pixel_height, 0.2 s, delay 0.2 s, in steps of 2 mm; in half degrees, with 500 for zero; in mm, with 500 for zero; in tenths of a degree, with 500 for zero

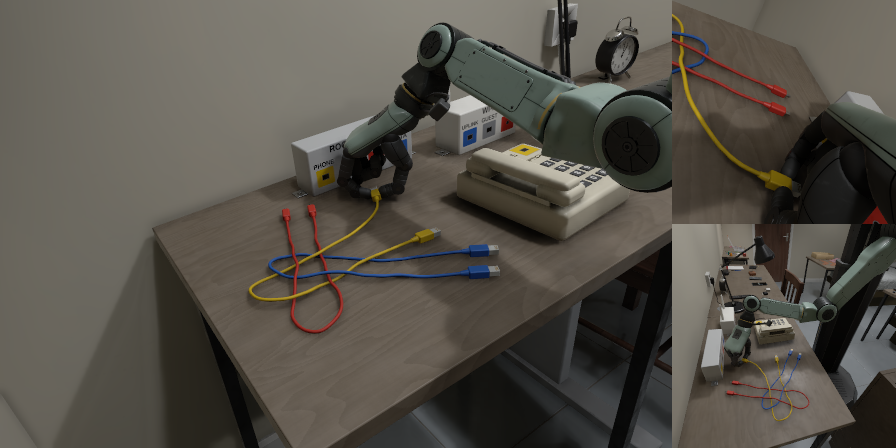R 22 410 763, 0 100 -4, -98 0 18, 2, tips 23 41 128, 25 70 131, 8 54 76, -14 51 67. Base. Camera 1172, -6 51 86, 99 11 0

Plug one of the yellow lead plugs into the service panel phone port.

R375200378500500500498t500508497i501492496m500500501r500500500 B500500500
